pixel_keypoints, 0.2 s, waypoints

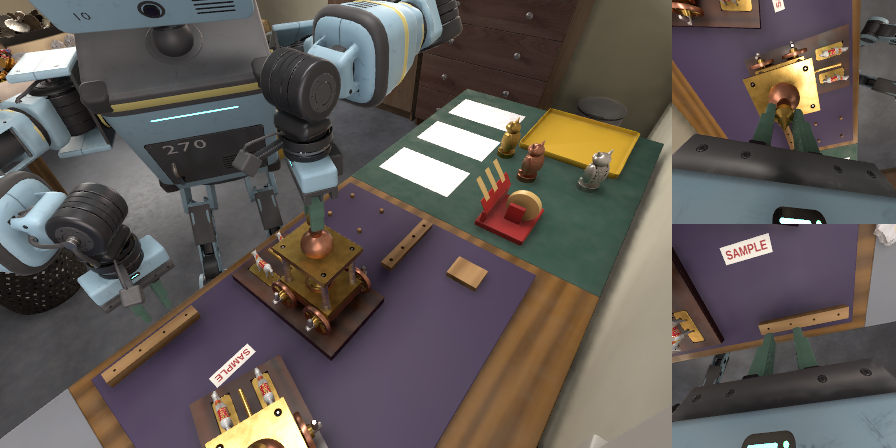R -305 140 608, 4 71 71, -65 56 -51, 26. L -35 -13 564, 3 71 70, -33 -65 68, 24. Base. Camera 1399, -3 -71 -70

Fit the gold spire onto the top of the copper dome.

R286556500331609500306637500 L471392506475483491479495520 B500500500
